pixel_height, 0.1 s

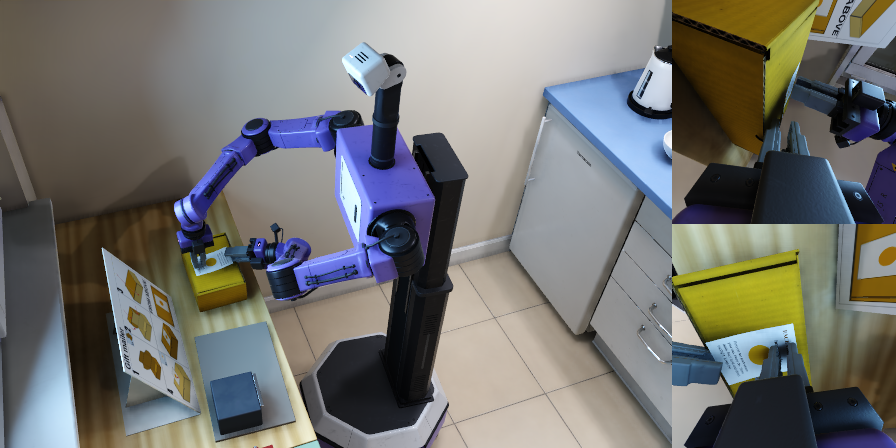R -368 1536 1448, 0 100 0, -93 0 -38, 13. L -277 1533 1479, -96 22 17, -24 -97 -10, 14. Base. Camera 1629, 2 69 73, 100 -3 0

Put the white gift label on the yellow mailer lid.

R198263084500500500500 L230253098 B500500500
